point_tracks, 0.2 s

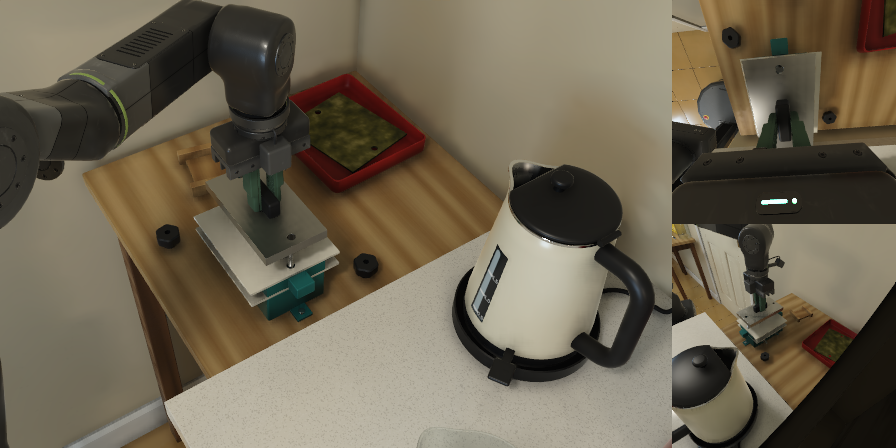R -92 -35 966, -3 68 73, 83 -39 40, 18. Camera 838, 3 -68 -73
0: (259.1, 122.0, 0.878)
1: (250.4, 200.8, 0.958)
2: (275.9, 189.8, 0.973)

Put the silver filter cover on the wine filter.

0: (258.0, 125.7, 0.887)
1: (255.4, 200.7, 0.971)
2: (268.8, 194.9, 0.979)
